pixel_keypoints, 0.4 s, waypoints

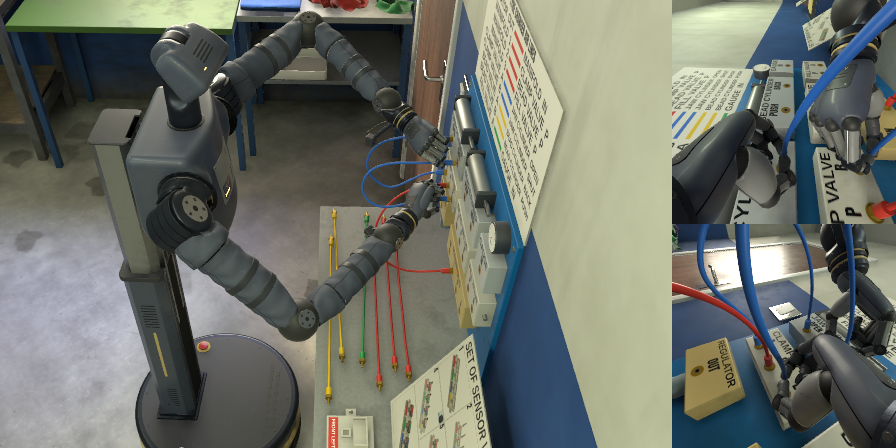R 270 -67 1753, 80 1 60, -1 -100 3, 0, tips 19 37 105, 20 54 106, 6 43 68, -10 41 60, -21 40 54. L 273 -148 1675, 79 56 23, 2 -40 92, 0, tips 19 -37 105, 20 -54 106, 7 -43 67, -10 -40 60, -21 -40 54. Base. Camera 2197, 1 -73 -68

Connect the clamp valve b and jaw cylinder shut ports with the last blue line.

R576460501609469501609457501t500505499i500497499m500500497r500501496l500500497 L574365500611405500612409500t499496500i500503499m500499497r500499497l500499497 B500500500
